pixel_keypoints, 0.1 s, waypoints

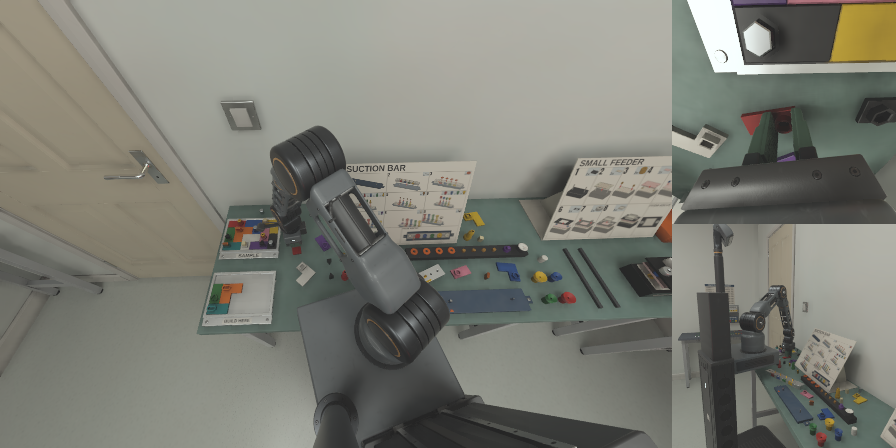R -149 60 870, 0 54 84, -20 -82 53, 20. Base. Camera 785, 0 -54 -84

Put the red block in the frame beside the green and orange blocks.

R451492479457524487456517475 B500500500
